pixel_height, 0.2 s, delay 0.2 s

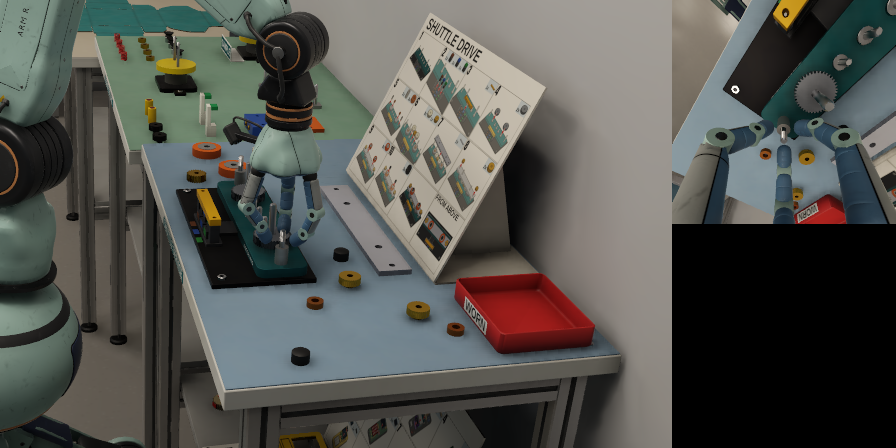R -27 570 1258, 0 100 0, 90 0 44, 28, tips 0 -22 147, 19 11 146, -19 11 146. Base. Camera 639, 3 40 91, 100 -8 0

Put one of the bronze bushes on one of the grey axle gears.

R282209098500500500501t500500499i500500500m500500500 B500500500
